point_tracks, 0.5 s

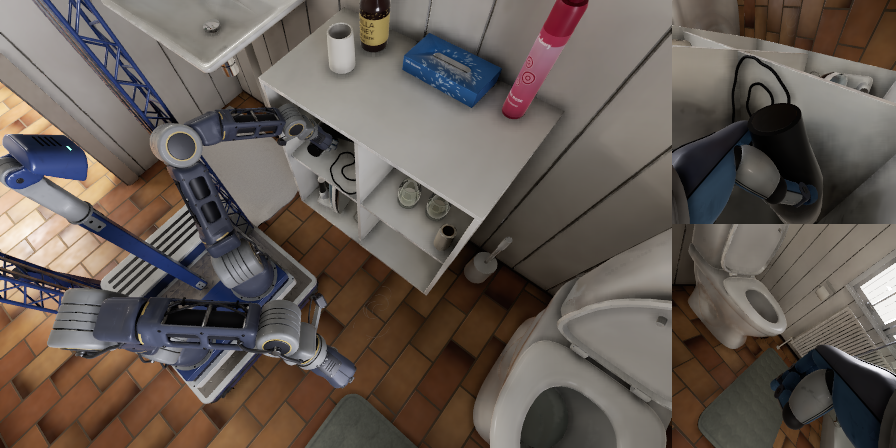R 15 300 712, 10 41 90, 79 51 -32, 0, tips 18 37 67, 14 40 105, 5 37 63, -9 34 56. L -47 -298 1173, 6 -39 92, -77 -60 -21, 64, tips 14 -2 105, 18 -77 105, 4 -80 105, -11 -79 102. Camera 1484, -8 -42 -90
0: (336.3, 362.7, 0.603)
1: (338.2, 361.8, 0.715)
2: (345.8, 367.9, 0.708)
3: (0.018, 0.037, 0.067)
4: (0.014, 0.040, 0.105)
5: (0.005, 0.037, 0.063)
6: (-0.009, 0.034, 0.056)
10: (317.9, 143.3, 1.063)
11: (312.1, 129.4, 1.164)
12: (330.8, 145.1, 1.182)
13: (0.014, -0.002, 0.105)
14: (0.018, -0.077, 0.105)
15: (0.004, -0.080, 0.105)
16: (-0.011, -0.079, 0.102)

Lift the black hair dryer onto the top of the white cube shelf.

0: (334.9, 342.3, 0.614)
1: (342.0, 341.9, 0.727)
2: (350.8, 344.7, 0.721)
5: (0.005, 0.036, 0.063)
10: (296.1, 161.5, 1.010)
11: (297.2, 146.3, 1.113)
12: (312.6, 160.9, 1.125)
13: (0.017, -0.062, 0.081)
14: (0.017, -0.038, 0.097)
15: (0.004, -0.057, 0.102)
16: (-0.010, -0.069, 0.102)
